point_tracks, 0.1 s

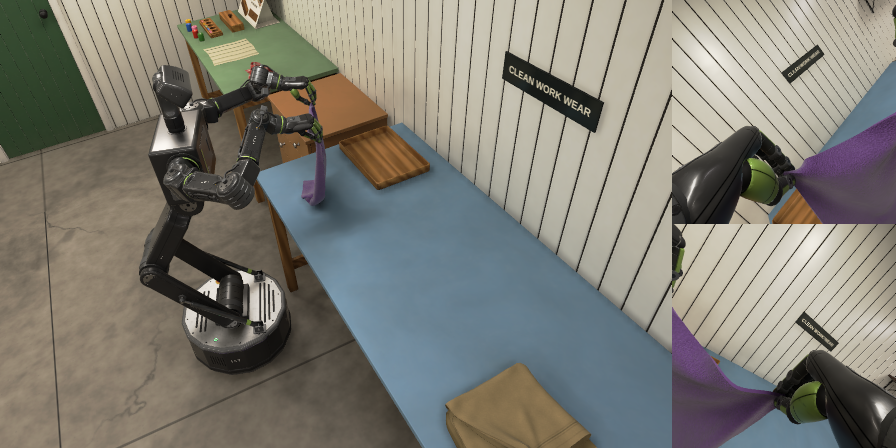R -67 -307 1837, 56 52 64, 79 -58 -22, 0, tips 15 40 124, 22 50 125, 3 49 125, -13 47 122, -28 49 110. L -92 -474 2023, 58 60 55, -82 42 40, 0, tips 16 -36 124, 21 -49 125, 6 -46 125, -13 -47 122, -28 -49 109. Base. Camera 1419, -9 -74 -67
0: (295.2, 113.8, 1.760)
1: (313.8, 137.8, 1.840)
2: (318.2, 134.3, 1.835)
3: (0.015, 0.040, 0.124)
4: (0.022, 0.050, 0.125)
5: (0.003, 0.049, 0.125)
6: (-0.013, 0.047, 0.122)
7: (-0.028, 0.049, 0.110)
10: (292.1, 77.8, 1.957)
11: (309.3, 102.4, 2.027)
12: (313.4, 99.8, 2.019)
13: (0.016, -0.036, 0.124)
14: (0.021, -0.049, 0.125)
15: (0.006, -0.046, 0.125)
16: (-0.013, -0.047, 0.122)
17: (-0.028, -0.049, 0.109)
base: (0.000, 0.000, 0.000)

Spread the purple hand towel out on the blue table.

0: (294.5, 108.4, 1.746)
1: (313.2, 132.8, 1.825)
2: (317.7, 129.2, 1.821)
3: (0.019, 0.071, 0.108)
4: (0.019, 0.031, 0.116)
5: (0.005, 0.040, 0.120)
10: (291.4, 72.6, 1.943)
11: (308.8, 97.6, 2.013)
12: (312.9, 95.0, 2.005)
13: (0.019, -0.065, 0.110)
14: (0.019, -0.031, 0.116)
15: (0.005, -0.039, 0.120)
